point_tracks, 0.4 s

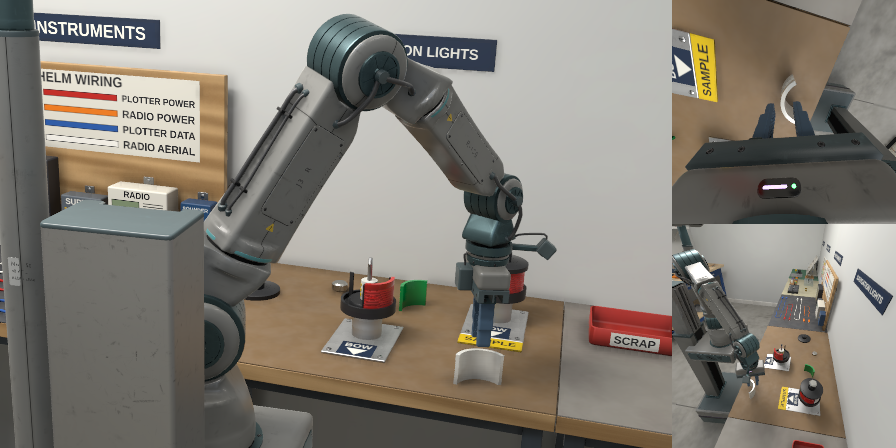R 226 172 1313, -3 96 28, 5 28 -96, 26. Camera 601, 4 -96 -28
0: (486.5, 260.2, 1.280)
1: (477.1, 327.3, 1.335)
2: (483.3, 339.2, 1.291)

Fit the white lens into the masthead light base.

0: (482.1, 278.0, 1.291)
1: (472.9, 343.9, 1.346)
2: (478.9, 356.2, 1.303)
